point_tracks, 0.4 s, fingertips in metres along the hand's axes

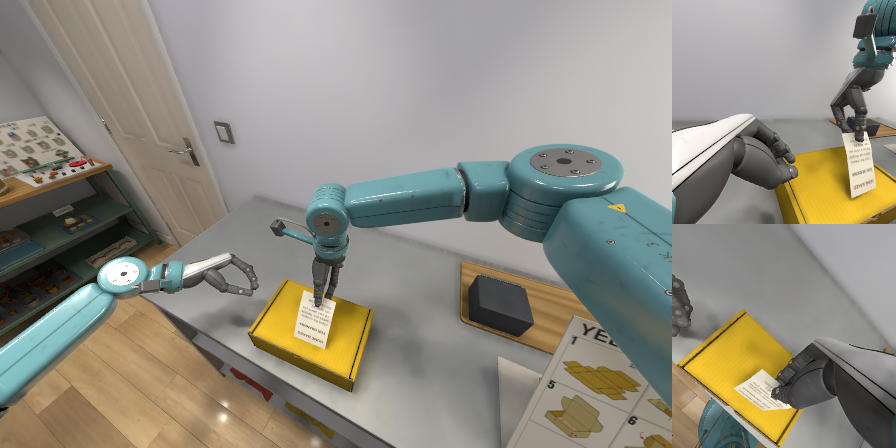R -35 161 479, -22 97 9, 30 -2 95, 0, tips 15 42 124, 21 52 125, 4 54 125. L -198 148 517, 74 63 24, -37 68 -63, 2, tips 15 -38 124, 21 -55 125, 4 -56 125. Base. Camera 604, 0 -77 -64
0: (330.8, 244.2, 0.467)
1: (316.8, 299.8, 0.469)
2: (320.3, 296.6, 0.488)
3 thumb: (0.015, 0.042, 0.124)
4 index: (0.021, 0.052, 0.125)
5 middle: (0.004, 0.054, 0.125)
10: (203.6, 256.0, 0.488)
11: (246.3, 291.2, 0.510)
12: (252.2, 282.9, 0.524)
13 thumb: (0.015, -0.038, 0.124)
14 index: (0.021, -0.055, 0.125)
15 middle: (0.004, -0.056, 0.125)
base: (0.000, 0.000, 0.000)

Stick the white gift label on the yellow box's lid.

0: (334.3, 248.2, 0.503)
1: (321.5, 300.0, 0.505)
2: (324.5, 297.0, 0.524)
3 thumb: (0.016, 0.055, 0.119)
4 index: (0.020, 0.043, 0.122)
5 middle: (0.004, 0.052, 0.124)
10: (229.3, 271.9, 0.472)
11: (272.2, 307.6, 0.494)
12: (277.6, 298.6, 0.508)
13 thumb: (0.015, -0.038, 0.125)
14 index: (0.021, -0.056, 0.125)
